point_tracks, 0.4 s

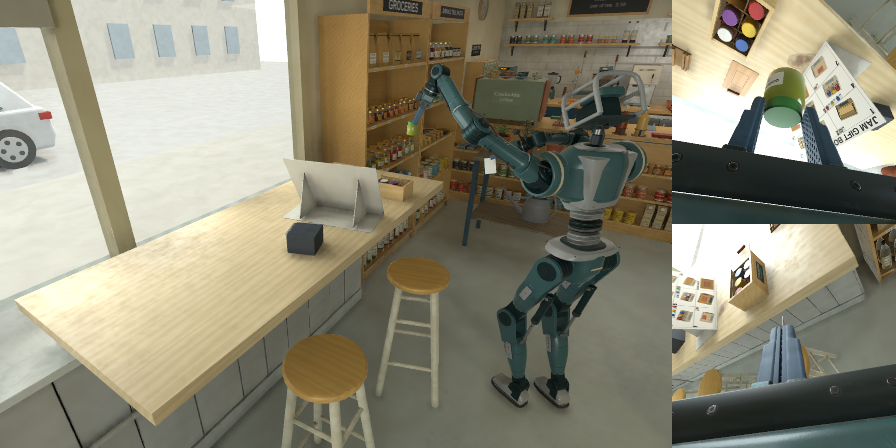R 756 -321 1851, -83 31 47, 51 7 86, 0. L 345 -448 1659, -38 79 47, -21 42 -88, 39. Base. Camera 1739, -1 -90 -43
0: (518.0, 146.3, 1.795)
1: (491.5, 155.9, 1.843)
2: (492.2, 156.8, 1.860)
10: (428.6, 92.8, 1.603)
11: (414.6, 120.6, 1.633)
12: (415.0, 118.0, 1.686)
base: (0.000, 0.000, 0.000)

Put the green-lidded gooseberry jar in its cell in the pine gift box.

0: (517.9, 146.3, 1.795)
1: (491.5, 155.9, 1.843)
2: (492.1, 156.9, 1.860)
10: (428.5, 92.9, 1.603)
11: (414.6, 119.8, 1.650)
12: (414.7, 118.9, 1.668)
base: (0.122, -0.051, 0.218)
